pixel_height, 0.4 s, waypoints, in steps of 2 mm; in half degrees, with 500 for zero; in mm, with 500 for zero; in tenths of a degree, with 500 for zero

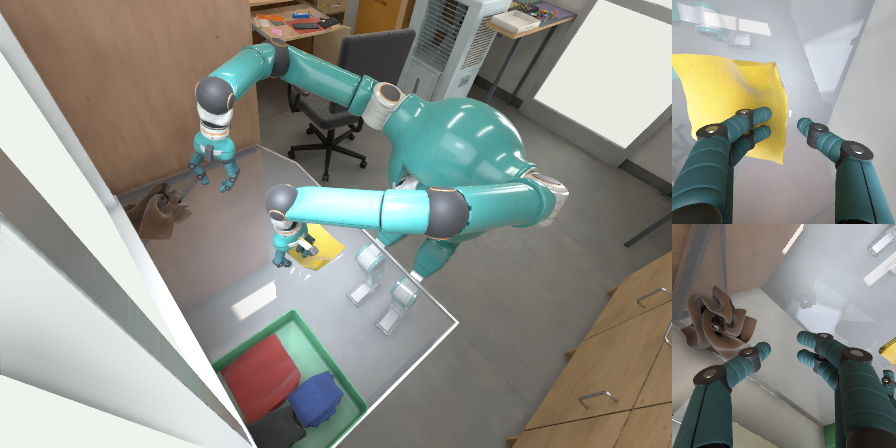R -236 605 586, -16 99 -7, 98 15 -9, 29, tips 0 -23 145, 12 22 147, -12 22 146. L -20 713 449, 12 99 9, -67 15 -72, 28, tips 0 24 146, 12 -22 147, -12 -22 147. Base. Camera 1574, 9 78 62, 99 -12 0

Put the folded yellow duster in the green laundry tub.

R214181485i500500500m500500500 L294256428500500500497t500497500i500502500m500503500
